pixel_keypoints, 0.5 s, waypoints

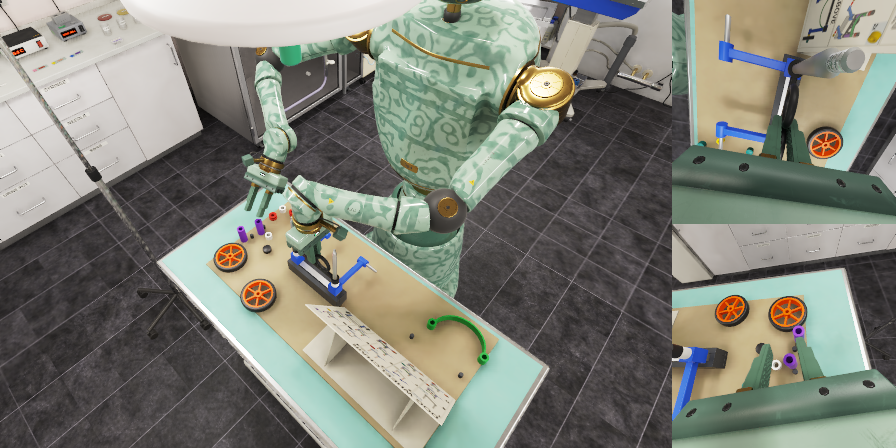R -232 -40 1113, -38 91 18, -84 -42 35, 33. L -55 80 982, 6 67 74, -68 57 -46, 9. Base. Camera 958, -2 -62 -78

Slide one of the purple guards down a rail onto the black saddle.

R434424510 L471488479471544479482530484 B500500500
